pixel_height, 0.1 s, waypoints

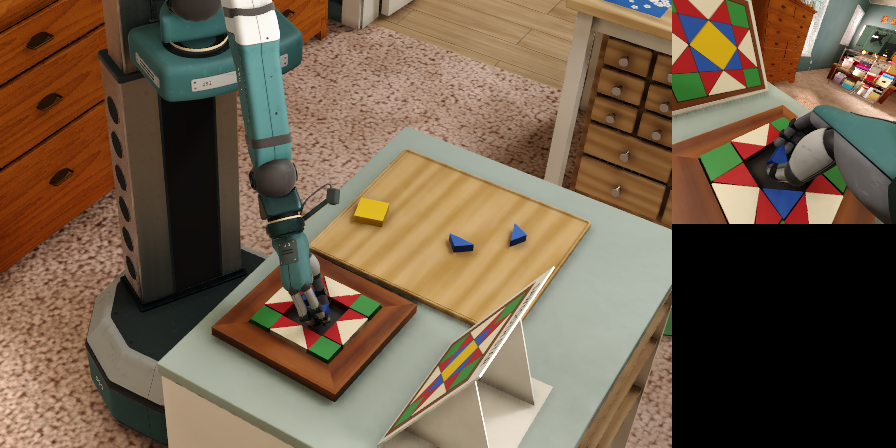R 23 1307 1315, 43 90 -8, -15 -2 -99, 26, tips 15 27 125, 24 67 125, 7 67 125. Base. Camera 1352, 2 65 76, 100 -4 0

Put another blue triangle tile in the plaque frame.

R320312037500499500498t500502500i500500500m500499500 B500500501
